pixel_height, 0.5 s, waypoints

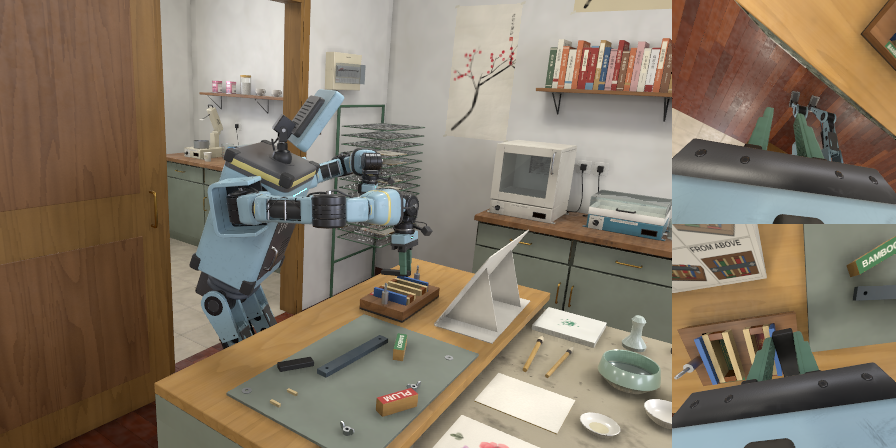R 249 571 1595, 8 99 -13, -50 -7 -86, 27. L 153 502 2081, 0 100 0, -24 0 -97, 30. Base. Camera 742, 1 26 97, 100 -4 0

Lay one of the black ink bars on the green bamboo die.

R416260156484512489496 L367211241500500500500 B500500500
